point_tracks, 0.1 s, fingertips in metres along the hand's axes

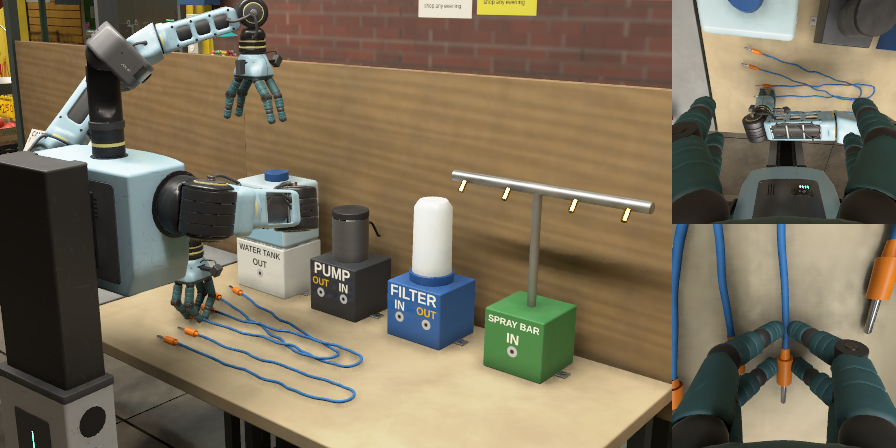R -317 203 1952, 6 97 23, -60 22 -77, 1, tips 19 -7 132, 19 10 132, -19 13 130, -19 -12 130. L -181 -244 1910, 1 96 27, 79 16 -59, 112, tips 19 66 131, 19 -66 131, -19 -66 131, -19 66 131. Base. Camera 735, -1 -96 -27
0: (190.5, 261.8, 1.924)
1: (199.2, 311.0, 1.960)
2: (192.5, 313.8, 1.944)
3 thumb: (0.019, -0.007, 0.132)
4 index: (0.019, 0.010, 0.132)
5 middle: (-0.019, 0.013, 0.130)
6 ring: (-0.019, -0.012, 0.130)
10: (251.9, 58.7, 1.878)
11: (275.8, 115.9, 1.872)
12: (232.3, 110.9, 1.949)
13 thumb: (0.019, 0.066, 0.131)
14 index: (0.019, -0.066, 0.131)
15 middle: (-0.019, -0.066, 0.131)
16 ring: (-0.019, 0.066, 0.131)
base: (0.000, 0.000, 0.000)

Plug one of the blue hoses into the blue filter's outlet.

0: (190.3, 253.1, 1.919)
1: (198.8, 302.7, 1.954)
2: (192.4, 305.3, 1.939)
3 thumb: (0.019, 0.032, 0.100)
4 index: (0.019, -0.039, 0.081)
5 middle: (-0.019, -0.033, 0.088)
6 ring: (-0.019, 0.033, 0.089)
10: (252.0, 58.7, 1.879)
11: (275.9, 115.9, 1.872)
12: (232.4, 110.9, 1.950)
